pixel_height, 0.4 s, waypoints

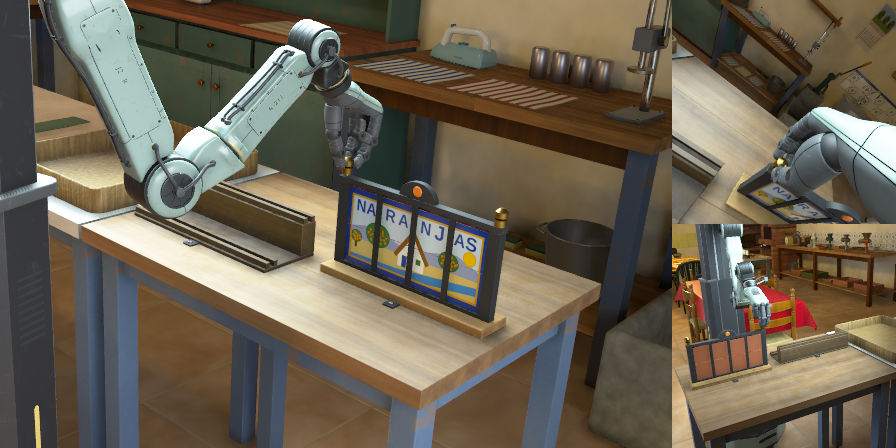R 56 493 1653, 3 100 1, 66 -3 75, 11, tips 21 40 149, 31 70 150, 7 70 150, -14 52 67. Base. Camera 718, 2 35 94, 100 -7 0

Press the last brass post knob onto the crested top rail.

R346165210500500500489t500529488i497485494m500484492r500500500
